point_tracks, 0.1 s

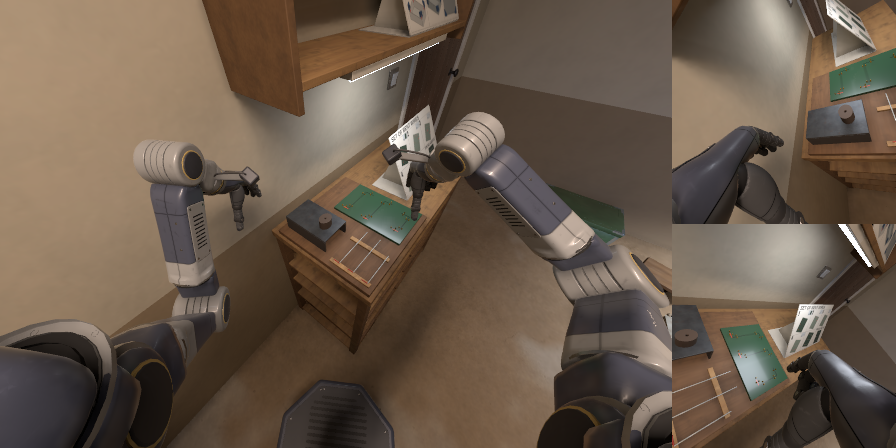R 188 -64 557, 0 66 75, 10 -75 65, 72, tips 15 -12 123, 15 106 124, 6 44 75, -10 40 66, -21 39 60. L -222 -40 570, 0 66 75, -10 75 -65, 96, tips 15 12 123, 21 -106 124, 4 -106 125, -13 -107 122, -28 -104 102. Base. Camera 723, 0 -66 -75
0: (425.4, 154.3, 0.467)
1: (413.0, 210.4, 0.527)
2: (408.6, 185.4, 0.587)
3: (0.015, -0.012, 0.123)
4: (0.015, 0.106, 0.124)
5: (0.006, 0.044, 0.075)
6: (-0.010, 0.040, 0.066)
7: (-0.021, 0.039, 0.060)
10: (231.1, 167.5, 0.479)
11: (238.9, 224.5, 0.532)
12: (255.3, 192.3, 0.608)
13: (0.015, 0.012, 0.123)
14: (0.021, -0.106, 0.124)
15: (0.004, -0.106, 0.125)
16: (-0.013, -0.107, 0.122)
17: (-0.028, -0.104, 0.102)
base: (0.000, 0.000, 0.000)

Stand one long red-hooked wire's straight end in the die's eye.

0: (425.2, 154.3, 0.467)
1: (412.9, 210.3, 0.527)
2: (408.5, 185.4, 0.587)
4: (0.016, 0.106, 0.124)
10: (231.1, 167.5, 0.480)
11: (238.9, 224.4, 0.532)
12: (255.3, 192.2, 0.608)
base: (0.015, -0.057, 0.127)
